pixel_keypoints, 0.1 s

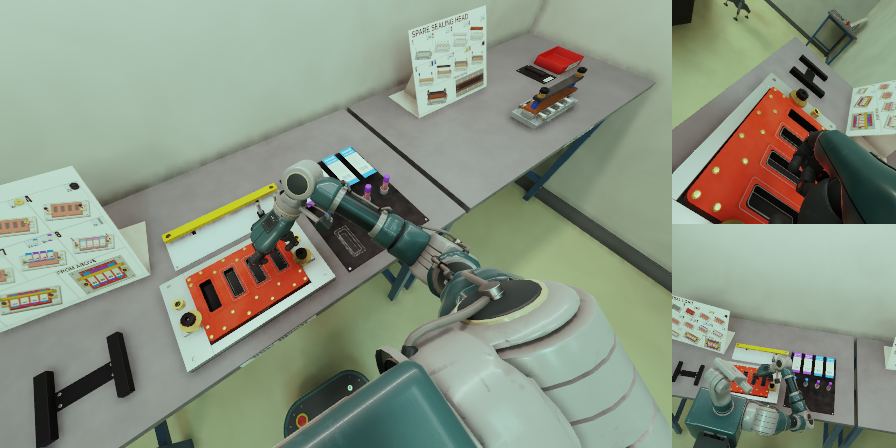R -144 80 652, -1 57 82, -82 47 -33, 29, tips 16 16 107, 16 77 107, 6 44 74, -10 40 66, -21 39 60. Base. Head -30 56. Camera 1541, 0 -56 -83

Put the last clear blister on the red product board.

R454494521471527519451544516t500500500i500500500m500500500r500500499l500501499 B500500500 E501499
